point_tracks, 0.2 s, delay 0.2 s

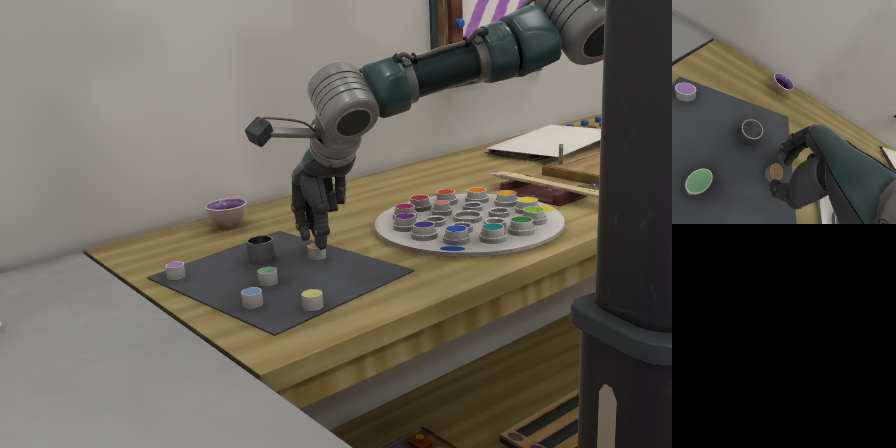R -28 14 1038, 7 95 31, -34 -27 90, 27, tips 16 26 125, 24 67 125, 6 68 125, -10 40 66, -21 39 60. Base. Camera 372, -7 -95 -31
0: (307.9, 148.3, 1.001)
1: (320.2, 238.1, 1.017)
2: (309.5, 228.5, 1.060)
3: (0.016, 0.026, 0.125)
4: (0.024, 0.067, 0.125)
5: (0.006, 0.068, 0.125)
6: (-0.010, 0.040, 0.066)
7: (-0.021, 0.039, 0.060)
base: (0.000, 0.000, 0.000)

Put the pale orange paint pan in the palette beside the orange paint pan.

0: (308.8, 158.9, 1.005)
1: (319.7, 247.0, 1.026)
2: (311.5, 239.3, 1.059)
3: (0.014, 0.032, 0.125)
4: (0.024, 0.062, 0.125)
5: (0.006, 0.064, 0.125)
7: (-0.021, 0.039, 0.059)
